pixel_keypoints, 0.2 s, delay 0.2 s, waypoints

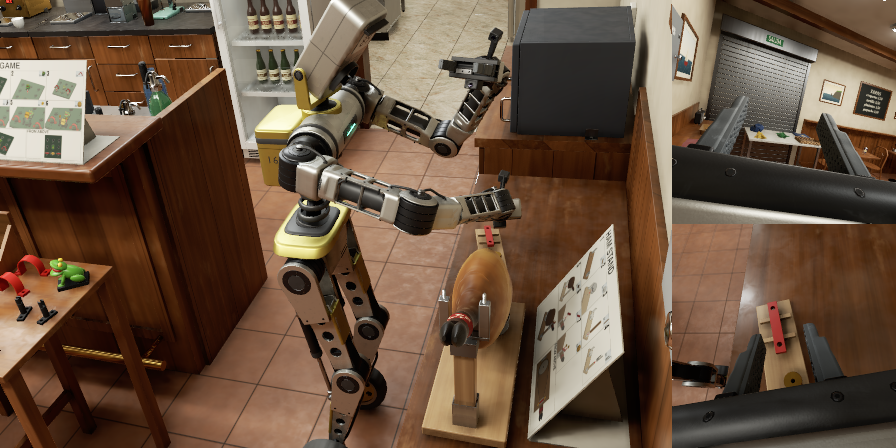R 439 -22 1823, 20 13 97, 98 -8 -20, 40. L 268 -341 1448, -54 12 -83, -83 -22 51, 70. Base. Camera 1122, -11 -84 -53

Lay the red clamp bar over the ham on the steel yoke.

R657489524643503522665502524 L642271500603261500641267500 B500500500
